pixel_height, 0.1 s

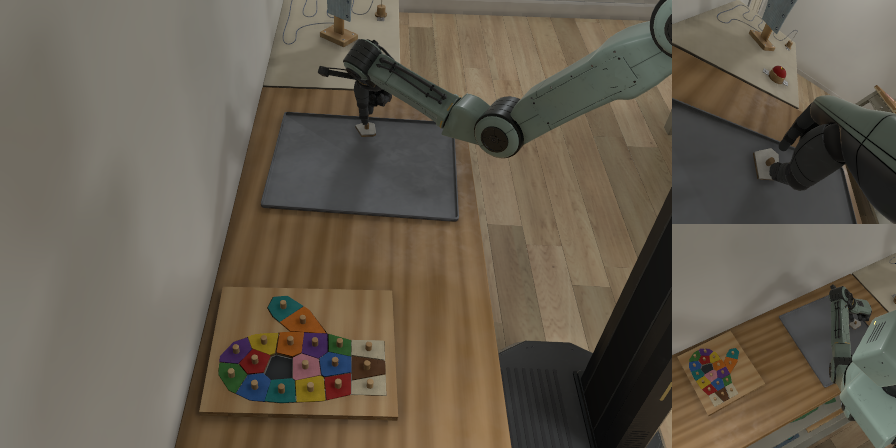R 90 986 1418, 1 100 2, 33 -2 94, 11, tips 20 34 149, 21 78 150, 8 52 90, -13 48 79. Base. Camera 1046, 1 70 72, 100 -1 0

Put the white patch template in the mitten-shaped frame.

R367112059501501500499t500500500m500500500r500500500 B500500500
